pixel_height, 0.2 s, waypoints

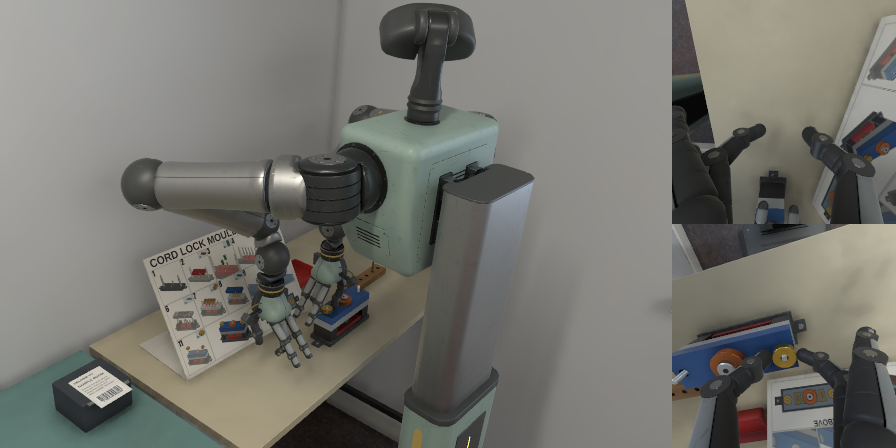R 49 914 1391, 0 100 0, -72 0 -69, 28, tips 0 -23 145, 23 86 142, 0 22 146, -23 86 142. L -86 925 1231, 0 100 0, -80 0 60, 42, tips 0 30 145, 23 -102 129, 0 -29 147, -23 -100 131. Base. Camera 1018, 3 44 90, 100 -8 0

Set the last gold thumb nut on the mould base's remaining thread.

R326305104500443500507t500496500i500503498m500502500r500502499 L268343093500500500501t500500500i500500500m500500500r500497497 B500500500
